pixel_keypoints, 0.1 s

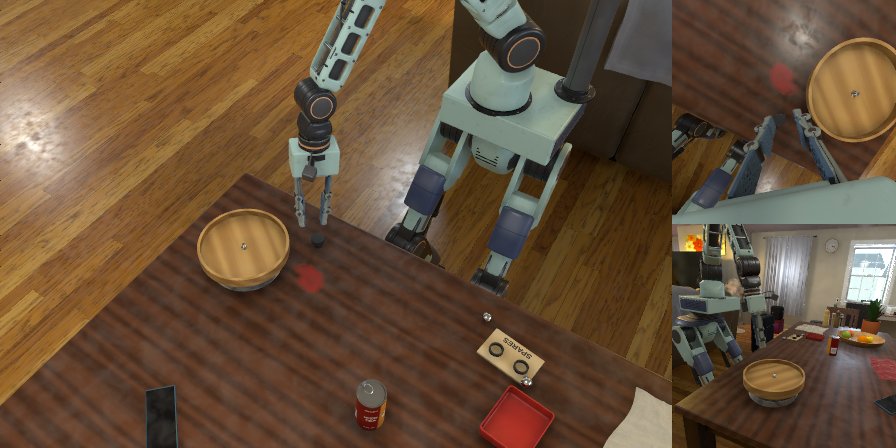R -51 -19 1364, -4 77 64, -98 9 -17, 34. Camera 1147, -1 -65 -76

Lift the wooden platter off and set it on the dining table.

R472421494482494487456492491
